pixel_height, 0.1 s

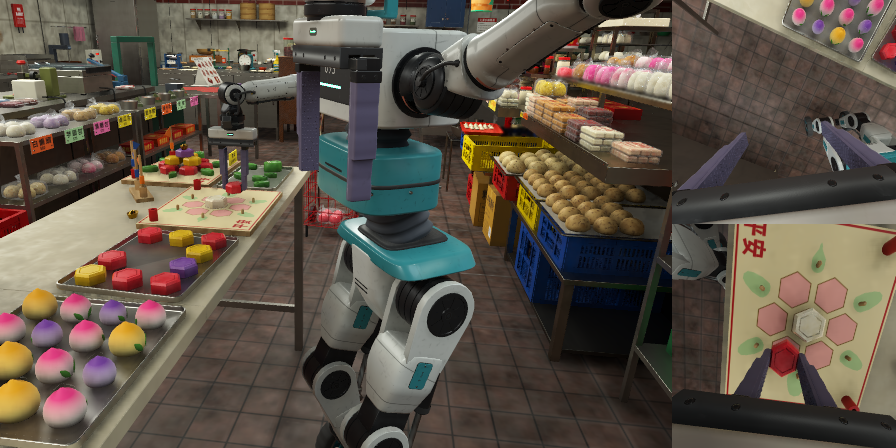R -284 405 1450, 0 100 -1, -99 0 13, 45. L -2 144 576, 0 100 0, -42 0 91, 128. Base. Camera 467, 1 34 94, 100 -2 0

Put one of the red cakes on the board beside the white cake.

R233189049500500500498 L330173323 B500500500
